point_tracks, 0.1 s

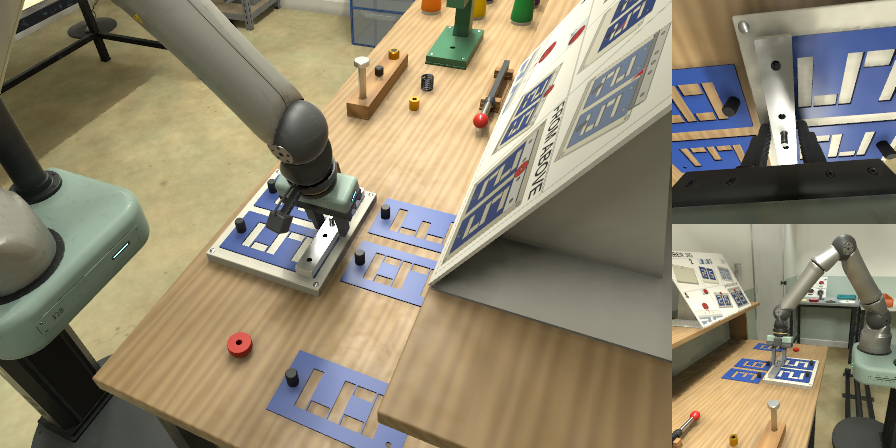R -8 1 807, 18 50 85, -91 -25 34, 33. Base. Camera 600, -6 -71 -70
0: (313.9, 180.0, 0.706)
1: (345.4, 227.7, 0.798)
2: (315.4, 219.3, 0.816)
base: (0.000, 0.000, 0.000)

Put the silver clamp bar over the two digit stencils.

0: (313.7, 180.0, 0.706)
1: (349.8, 228.9, 0.796)
2: (311.1, 218.1, 0.819)
